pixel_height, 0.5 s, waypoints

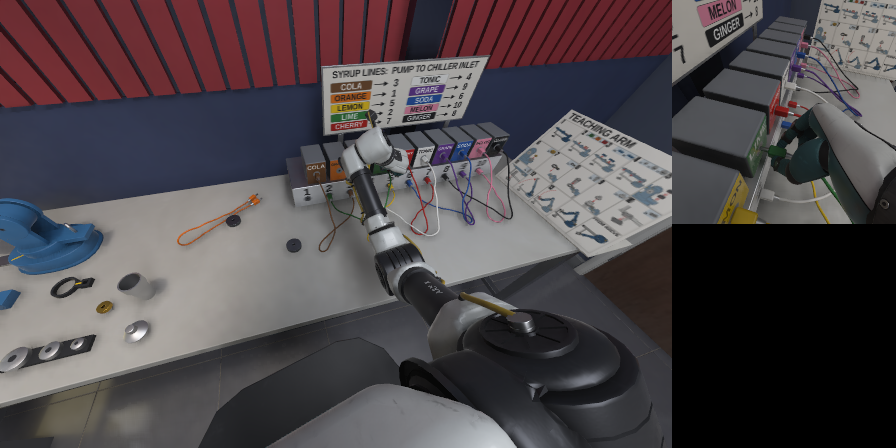R 181 462 644, -10 86 50, 98 0 20, 3, tips 16 34 124, 17 58 125, 7 45 63, -10 43 55, -22 42 51. Base. Head -25 48. Camera 600, 1 76 64, 100 -1 0

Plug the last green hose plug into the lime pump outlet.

R385166138500500500497t503520493i502480492m500500500r500501500l500500500 B500500500
